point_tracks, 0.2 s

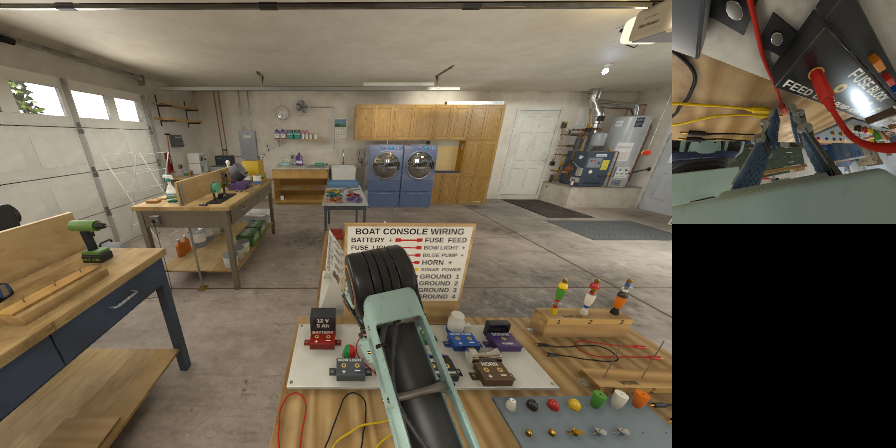R 193 457 642, 48 87 -14, 67 -25 70, 19. Base. Camera 684, 0 -94 -34
0: (384.5, 351.6, 0.659)
1: (403.9, 399.5, 0.628)
2: (410.5, 388.7, 0.655)
base: (0.000, 0.000, 0.000)

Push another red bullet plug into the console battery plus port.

0: (385.2, 353.6, 0.659)
1: (404.6, 401.7, 0.628)
2: (411.2, 390.8, 0.655)
